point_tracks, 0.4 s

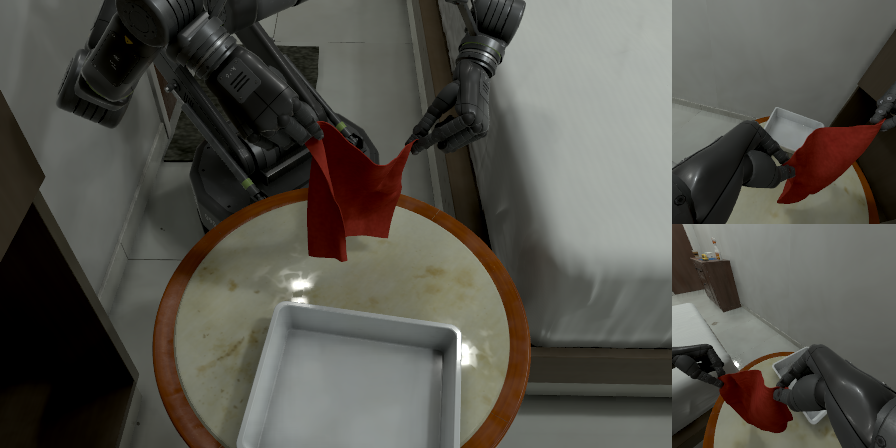R -30 -118 704, 50 33 80, 50 64 -58, 0, tips 15 40 126, 16 53 126, 6 45 63, -10 43 56, -22 42 51. L 118 -113 811, -73 61 30, -36 -72 59, 0, tips 15 -38 126, 17 -51 125, 6 -45 63, -10 -43 56, -22 -41 51. Camera 1274, 0 -67 -74
0: (251.3, 76.9, 0.608)
1: (307.3, 124.1, 0.710)
2: (314.8, 132.8, 0.698)
3: (0.015, 0.040, 0.126)
4: (0.016, 0.053, 0.126)
5: (0.006, 0.045, 0.063)
6: (-0.010, 0.043, 0.056)
7: (-0.022, 0.042, 0.051)
10: (484.8, 87.4, 0.775)
11: (414.1, 139.9, 0.817)
12: (420.3, 148.8, 0.805)
13: (0.015, -0.038, 0.126)
14: (0.017, -0.051, 0.125)
15: (0.006, -0.045, 0.063)
16: (-0.010, -0.043, 0.056)
17: (-0.022, -0.041, 0.051)

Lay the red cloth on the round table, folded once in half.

0: (240.3, 109.3, 0.652)
1: (302.4, 156.6, 0.742)
2: (305.8, 166.5, 0.729)
3: (0.017, 0.058, 0.119)
4: (0.020, 0.036, 0.119)
6: (-0.010, 0.043, 0.055)
7: (-0.021, 0.041, 0.051)
10: (488.8, 78.1, 0.759)
11: (426.3, 142.4, 0.807)
12: (434.3, 150.7, 0.795)
13: (0.016, -0.058, 0.119)
14: (0.020, -0.033, 0.118)
15: (0.006, -0.044, 0.063)
16: (-0.010, -0.042, 0.056)
